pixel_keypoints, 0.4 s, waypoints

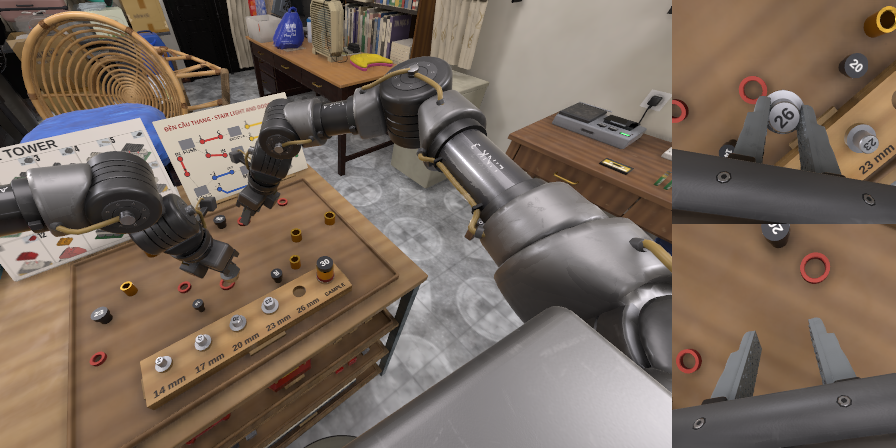R -220 -27 710, -43 52 74, 35 -66 67, 44. L -237 97 598, 11 46 88, 94 25 -25, 25. Base. Camera 593, 0 -71 -71

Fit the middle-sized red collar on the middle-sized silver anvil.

R445413615427459620443442606 L415541496442577497435571490 B500500500
